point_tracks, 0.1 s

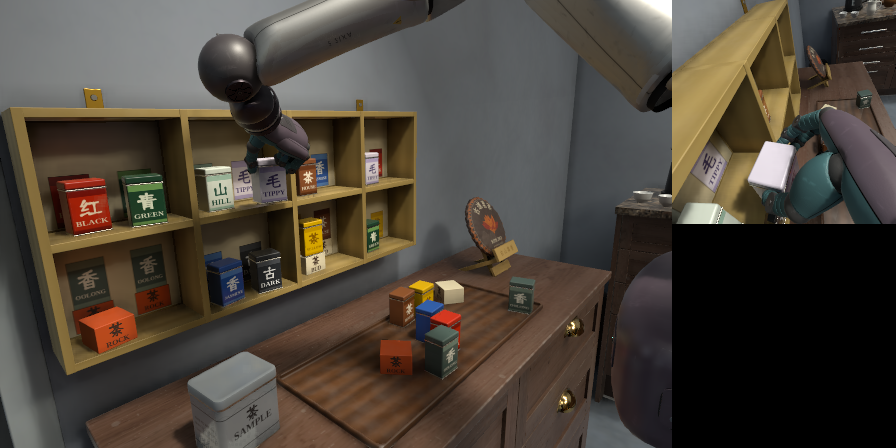R -115 -102 696, -38 55 75, 83 -16 54, 47, tips 15 15 124, 23 77 125, 7 77 125, -10 43 56, -22 42 50. Base. Camera 1241, -4 -97 -22
0: (289.4, 113.1, 0.606)
1: (251.1, 166.3, 0.678)
2: (286.3, 163.2, 0.714)
3: (0.015, 0.015, 0.124)
4: (0.023, 0.077, 0.125)
5: (0.007, 0.077, 0.125)
6: (-0.010, 0.043, 0.056)
7: (-0.022, 0.042, 0.050)
base: (0.000, 0.000, 0.000)

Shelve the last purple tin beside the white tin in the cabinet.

0: (278.5, 117.8, 0.638)
1: (246.8, 167.7, 0.714)
2: (273.3, 165.4, 0.742)
3: (0.016, 0.031, 0.122)
4: (0.023, 0.069, 0.124)
5: (0.006, 0.069, 0.124)
6: (-0.010, 0.043, 0.055)
7: (-0.021, 0.041, 0.051)
